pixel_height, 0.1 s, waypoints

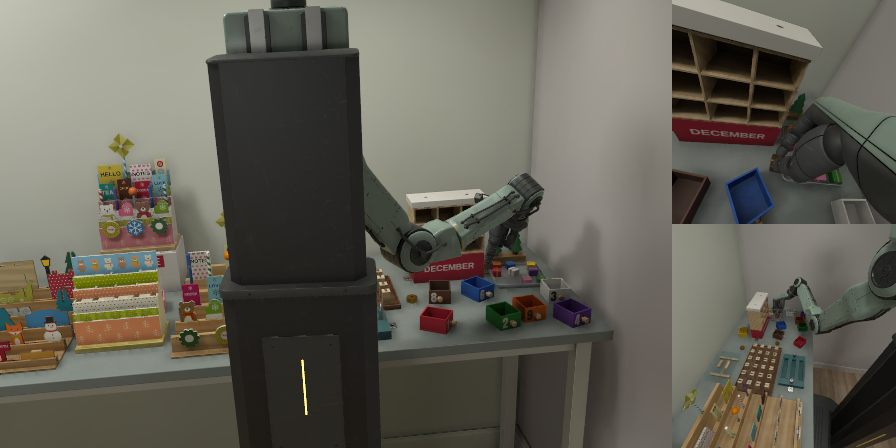R 381 684 1642, -29 95 6, 31 4 95, 0, tips 19 47 149, 22 67 150, 8 53 79, -13 50 71. Base. Camera 781, -2 33 94, 100 5 0

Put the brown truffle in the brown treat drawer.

R456259103500503500500t501506498i501494498m500500500r500500499 B500500500
